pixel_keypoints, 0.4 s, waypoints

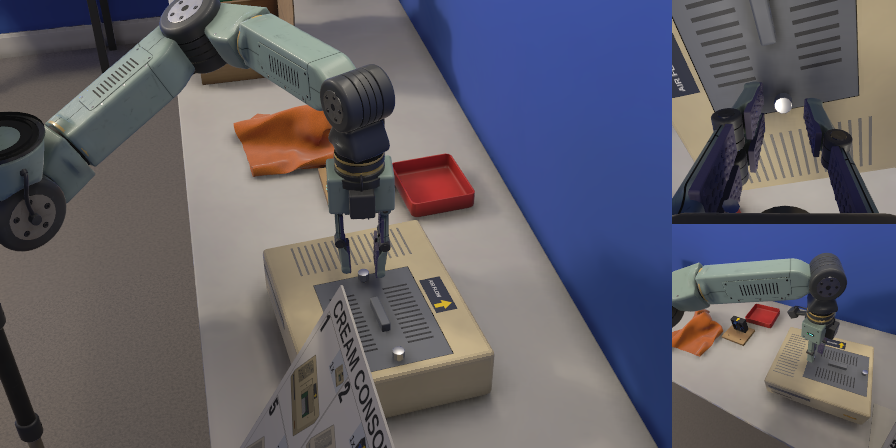R 36 46 1278, 4 80 60, -100 6 -1, 32. Camera 1706, -4 -80 -60

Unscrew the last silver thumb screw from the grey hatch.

R533454468548579457520554481
